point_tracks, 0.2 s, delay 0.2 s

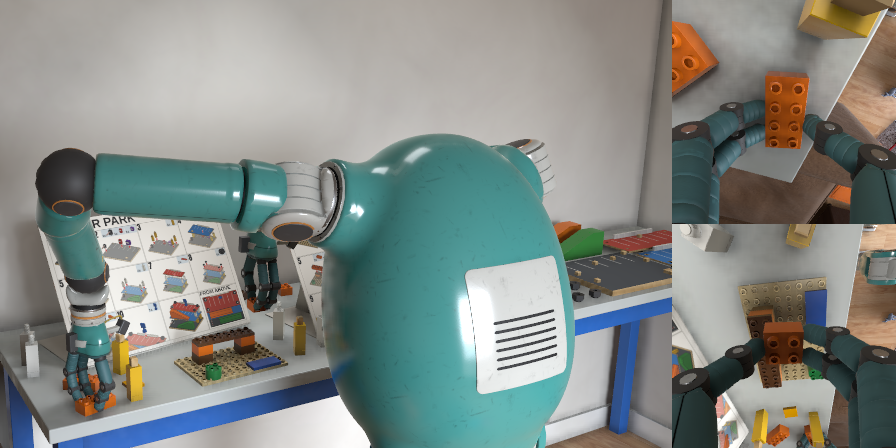R -159 152 1749, -7 98 21, 53 22 -82, 28, tips 0 -23 145, 12 23 146, -12 22 147. L -434 310 1534, -4 97 25, 75 19 -63, 28, tips 0 23 145, 12 -22 147, -12 -22 147. Base. Camera 714, 3 -97 -25
0: (259.8, 240.5, 1.724)
1: (251.1, 294.7, 1.768)
2: (262.0, 301.5, 1.729)
3: (0.000, -0.023, 0.145)
4: (0.012, 0.023, 0.146)
5: (-0.012, 0.022, 0.147)
10: (88.2, 334.1, 1.504)
11: (98.3, 401.6, 1.519)
12: (82.8, 393.1, 1.549)
13: (0.000, 0.023, 0.145)
14: (0.012, -0.022, 0.147)
15: (-0.012, -0.022, 0.147)
base: (0.000, 0.000, 0.000)

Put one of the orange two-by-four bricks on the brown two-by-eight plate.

0: (226.9, 258.1, 1.720)
1: (220.1, 312.9, 1.759)
2: (227.8, 317.9, 1.733)
3: (0.000, -0.018, 0.144)
4: (0.012, 0.020, 0.146)
5: (-0.012, 0.017, 0.145)
10: (88.2, 334.1, 1.504)
11: (96.0, 400.3, 1.524)
12: (85.2, 394.3, 1.545)
13: (0.000, 0.017, 0.144)
14: (0.012, -0.018, 0.146)
15: (-0.012, -0.018, 0.146)
